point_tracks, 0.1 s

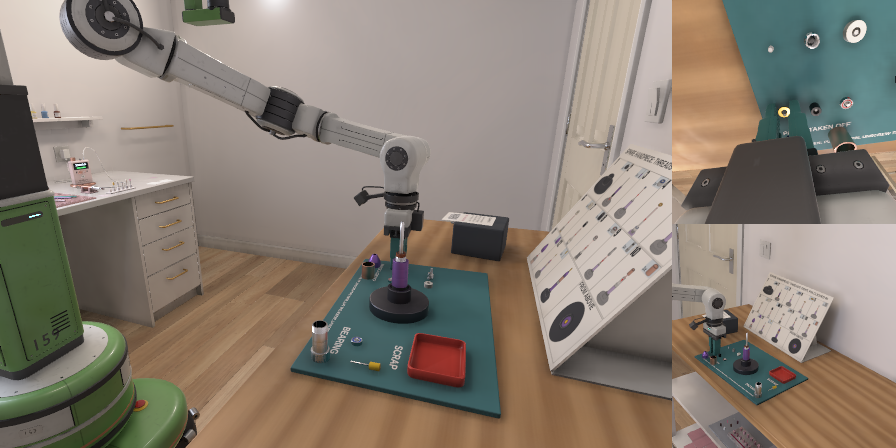R 132 81 820, 0 96 29, -31 28 -91, 15. Base. Camera 340, 0 -96 -29
0: (399.7, 206.6, 0.785)
1: (398.5, 258.4, 0.836)
2: (395.7, 264.5, 0.804)
base: (0.000, 0.000, 0.000)

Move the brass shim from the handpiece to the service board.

0: (399.7, 206.8, 0.785)
1: (398.9, 257.8, 0.840)
2: (395.4, 265.5, 0.800)
